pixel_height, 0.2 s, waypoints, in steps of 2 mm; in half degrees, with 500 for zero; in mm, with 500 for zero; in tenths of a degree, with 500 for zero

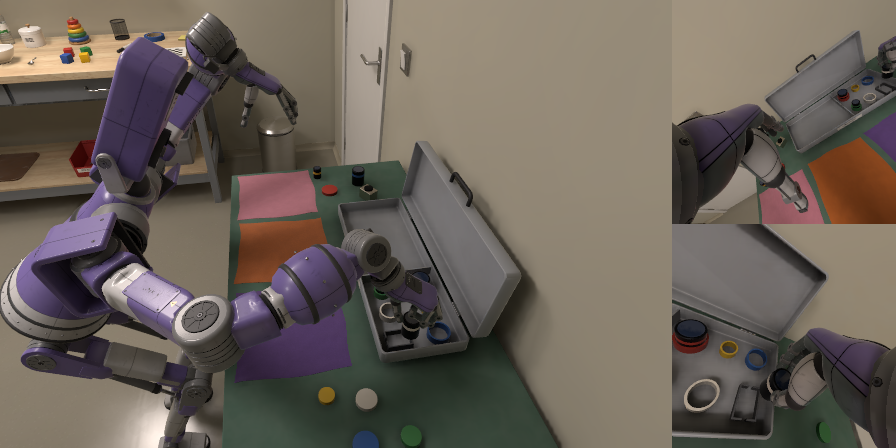R 159 696 532, 0 100 0, 99 0 -13, 31, tips 14 22 124, 24 68 126, 6 68 126, -10 43 56. L -163 447 926, 0 100 0, -98 0 -17, 96, tips 15 12 123, 21 -106 124, 4 -106 125, -13 -107 122. Base. Camera 1613, 0 64 77, 100 0 0

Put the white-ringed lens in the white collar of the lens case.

R394290455501492500485t503521494i498489497m500490496r500500500 B500500500
